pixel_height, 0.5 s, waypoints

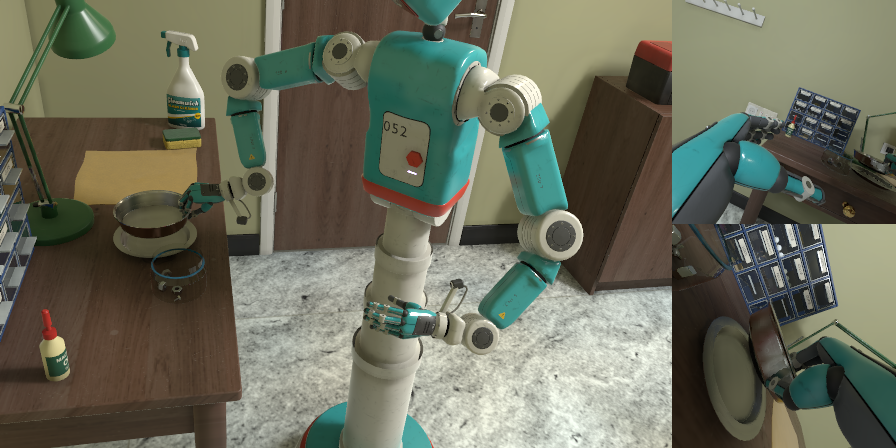R -250 654 1059, -60 80 9, -77 -53 -36, 0, tips 10 22 81, 14 30 82, 3 31 80, -8 30 80, -17 33 72. L 128 626 781, -81 4 58, 56 34 76, 63, tips 10 8 81, 14 -69 82, 3 -70 83, -8 -70 80, -19 -69 68. Camera 724, 4 52 85, 100 -8 0

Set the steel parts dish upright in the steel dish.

R185222044499500498500t504528484i498486492m501493495r501498499l496497499 L381302098500500500500
